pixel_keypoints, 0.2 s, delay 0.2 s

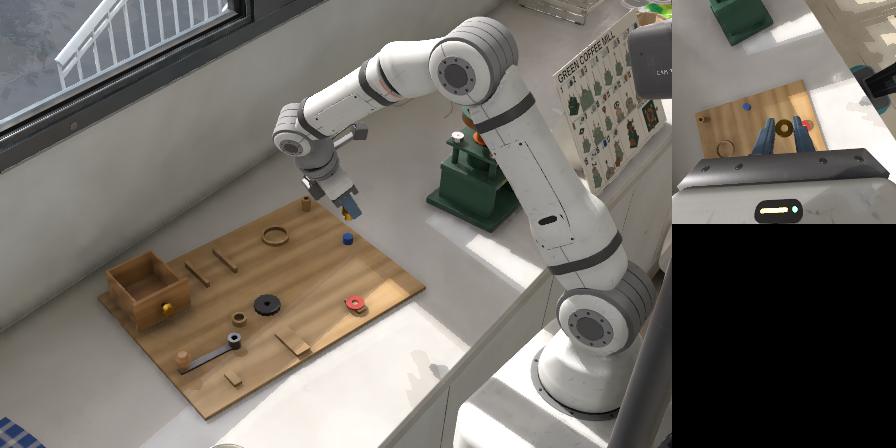R 26 -32 1642, 40 55 74, 45 58 -68, 25. Base. Camera 1233, 2 -77 -64

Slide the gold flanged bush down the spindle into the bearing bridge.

R522349518544405512550415521 B500500500
